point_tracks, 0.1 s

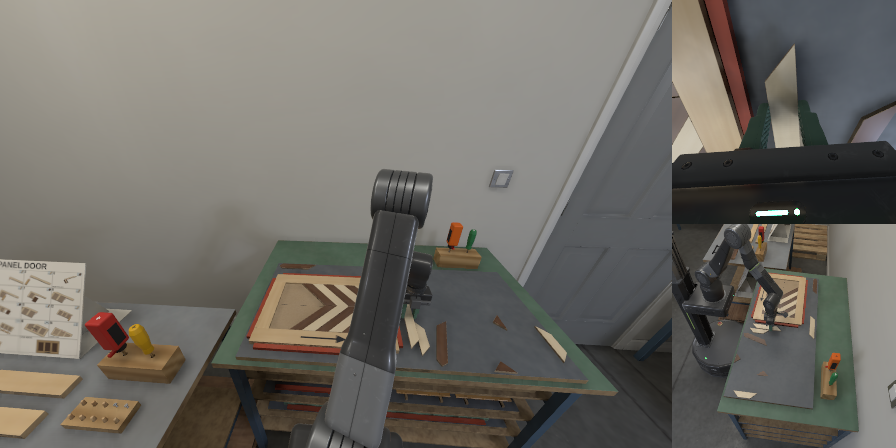R 263 326 818, 0 88 47, 100 4 -7, 30. Base. Camera 1517, 0 -88 -47
0: (413.2, 288.5, 0.762)
1: (400.6, 312.8, 0.820)
2: (414.8, 313.7, 0.816)
base: (0.000, 0.000, 0.000)

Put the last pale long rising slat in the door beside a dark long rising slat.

0: (409.8, 283.8, 0.751)
1: (401.4, 308.8, 0.809)
2: (407.2, 309.3, 0.808)
